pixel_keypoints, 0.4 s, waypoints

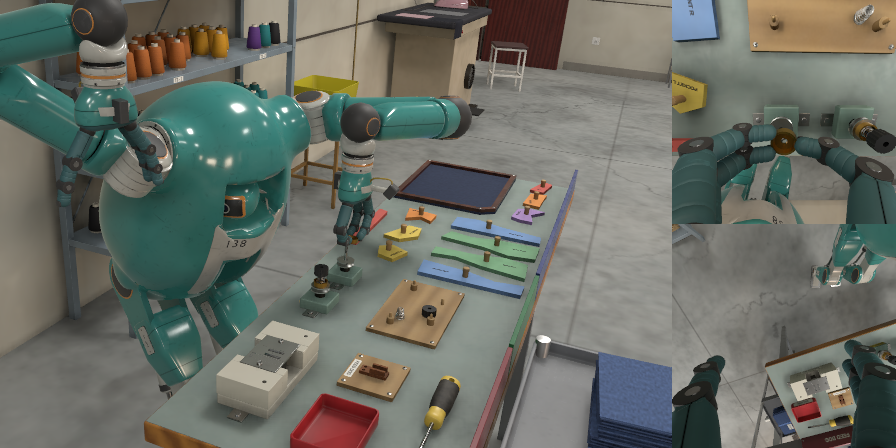R -329 -58 1040, -6 92 39, 65 -26 71, 126, tips 0 -75 146, 12 74 147, -12 74 147. L 29 34 1373, -6 93 37, -43 31 -85, 17, tips 0 19 129, 12 -16 131, -12 -15 131. Base. Camera 1495, 6 -92 -39

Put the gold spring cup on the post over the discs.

R270319500 L515443508508533513512527504t500495498i500505497m500504497 B500500500
